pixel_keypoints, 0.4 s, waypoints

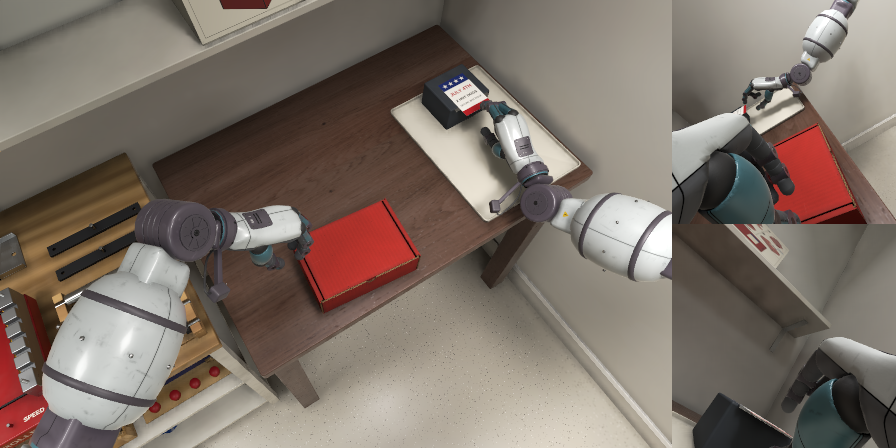R 354 -244 1143, -22 -50 84, -18 -82 -54, 25, tips 22 27 153, 22 90 155, 9 54 93. L -87 56 874, 11 44 89, -82 55 -16, 19, tips 22 -38 154, 30 -77 155, 5 -77 154. Base. Camera 1754, -5 -46 -89

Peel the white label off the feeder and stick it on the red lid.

R667357515641342512641320515t500503500i500494500m500500501 L436502500441555499461535500t500500500i500500500m500500501 B500500500
